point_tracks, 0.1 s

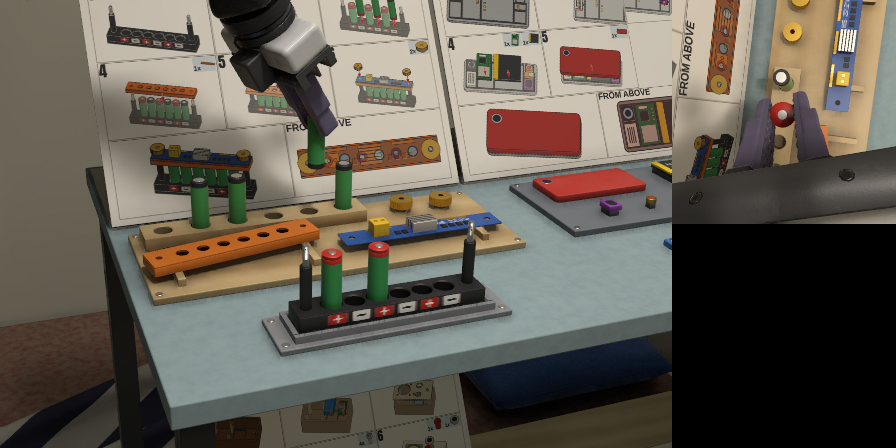R -20 -109 988, 39 66 64, 62 33 -71, 17. Base. Camera 438, 1 -91 -41
0: (265.3, 26.1, 0.911)
1: (305.4, 113.3, 1.001)
2: (327.1, 122.1, 0.975)
base: (0.000, 0.000, 0.000)

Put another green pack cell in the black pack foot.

0: (284.4, 16.1, 0.873)
1: (331.7, 110.5, 0.955)
2: (343.2, 115.8, 0.940)
base: (0.000, 0.000, -0.001)
